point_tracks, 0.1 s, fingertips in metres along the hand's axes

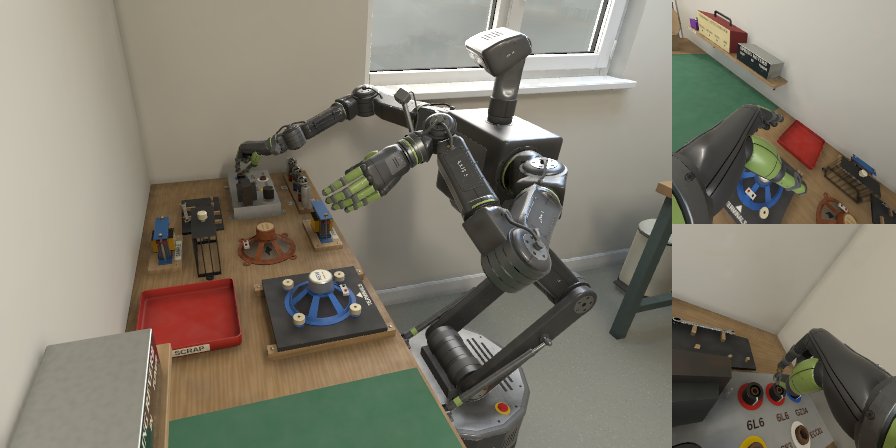R -321 -182 1514, -49 74 47, -85 -52 -6, 0, tips 15 36 125, 16 57 126, 7 44 66, -10 41 59, -22 40 54. L 8 -84 910, -79 32 53, 37 -45 81, 96, tips 15 12 123, 21 -106 124, 4 -106 125, -13 -107 122, -28 -104 102. Base. Camera 698, 2 -87 -49
0: (254.3, 139.8, 1.458)
1: (242.6, 170.7, 1.515)
2: (237.5, 167.5, 1.514)
3 thumb: (0.015, 0.036, 0.125)
4 index: (0.016, 0.057, 0.126)
5 middle: (0.007, 0.044, 0.066)
6 ring: (-0.010, 0.041, 0.059)
7 little: (-0.022, 0.040, 0.054)
10: (389.3, 158.3, 0.847)
11: (348.8, 171.5, 0.958)
12: (328.3, 192.9, 0.863)
13 thumb: (0.015, 0.012, 0.123)
14 index: (0.021, -0.106, 0.124)
15 middle: (0.004, -0.106, 0.125)
16 ring: (-0.013, -0.107, 0.122)
17 little: (-0.028, -0.104, 0.102)
base: (0.000, 0.000, 0.000)

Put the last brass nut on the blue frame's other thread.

0: (253.1, 140.9, 1.458)
1: (241.7, 171.7, 1.516)
2: (236.6, 168.6, 1.514)
3 thumb: (0.015, 0.043, 0.123)
4 index: (0.017, 0.049, 0.124)
6 ring: (-0.010, 0.040, 0.060)
7 little: (-0.021, 0.040, 0.054)
10: (386.7, 159.5, 0.847)
11: (346.7, 172.6, 0.958)
12: (326.0, 194.3, 0.864)
base: (-0.019, 0.000, 0.001)
